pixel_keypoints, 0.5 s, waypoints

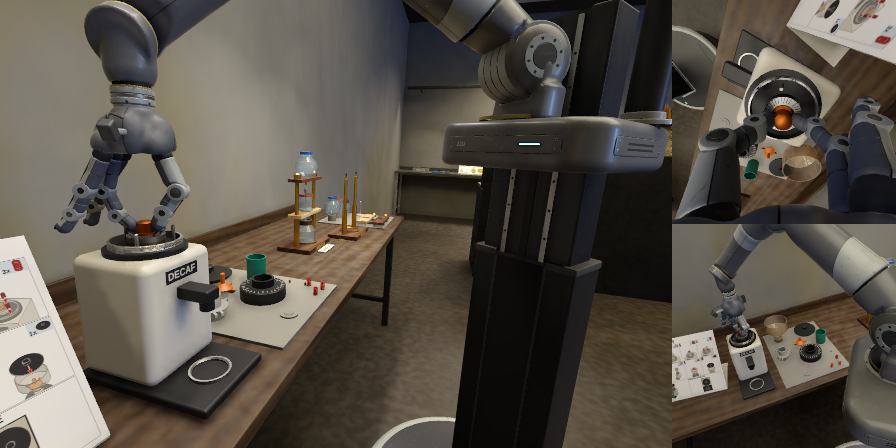R -317 -8 562, -3 98 21, -99 -1 -11, 19, tips 0 -23 175, 30 102 174, 0 19 178, -30 97 176. Base. Camera 388, 3 -98 -21

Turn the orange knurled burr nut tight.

R303380505309492484307489526t500522490i500506496m500465482r500500500 B500500500
